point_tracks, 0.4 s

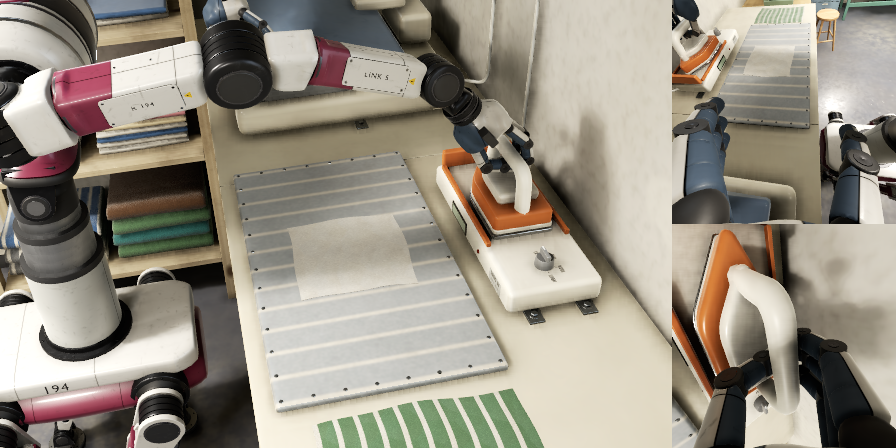R 312 -108 1369, 67 50 55, 72 -63 -29, 1, tips 0 -9 143, 23 2 144, 0 10 146, -23 1 144. L -183 -321 1551, 32 91 -24, -95 31 -10, 126, tips 0 76 145, 23 -74 147, 0 -74 147, -23 -74 147. Camera 1756, -4 -79 -61
0: (475.8, 120.6, 1.303)
1: (510.5, 164.4, 1.372)
2: (520.0, 156.4, 1.366)
3: (0.000, -0.009, 0.143)
4: (0.023, 0.002, 0.144)
5: (0.000, 0.010, 0.146)
6: (-0.023, 0.001, 0.144)
10: (223.9, 7.5, 1.580)
11: (205.6, 70.0, 1.544)
12: (277.0, 48.8, 1.558)
13: (0.000, 0.076, 0.145)
14: (0.023, -0.074, 0.147)
15: (0.000, -0.074, 0.147)
16: (-0.023, -0.074, 0.147)

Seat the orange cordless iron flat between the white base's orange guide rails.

0: (473.7, 118.3, 1.299)
1: (494.1, 174.4, 1.377)
2: (532.6, 142.1, 1.353)
3: (0.000, -0.046, 0.144)
4: (0.023, 0.038, 0.146)
5: (0.000, 0.039, 0.147)
6: (-0.023, 0.035, 0.147)
10: (223.8, 7.3, 1.580)
11: (205.5, 69.9, 1.543)
12: (276.9, 48.6, 1.558)
